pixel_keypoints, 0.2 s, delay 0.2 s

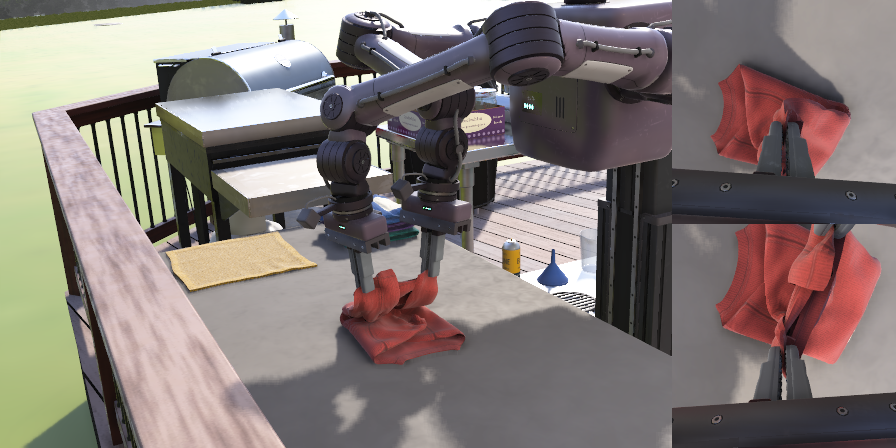R 158 74 1291, -6 97 25, -73 -21 65, 4. L 46 96 1247, 16 93 33, -57 -19 80, 4. Base. Camera 1375, -7 -95 -30

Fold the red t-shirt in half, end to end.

R603470492599576497591572494 L520495492527594494534600497 B500500500
